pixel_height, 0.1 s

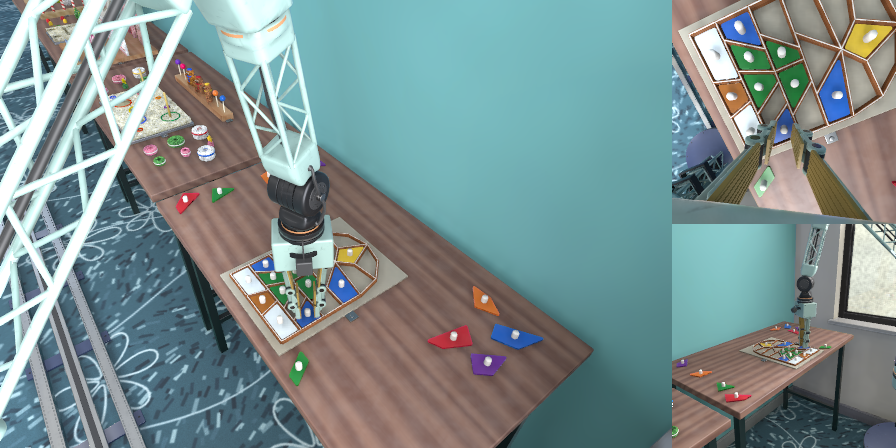R -68 820 645, 0 100 0, 99 0 11, 30. Base. Camera 863, 0 66 75, 100 0 0

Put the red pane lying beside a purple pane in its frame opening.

R307301061
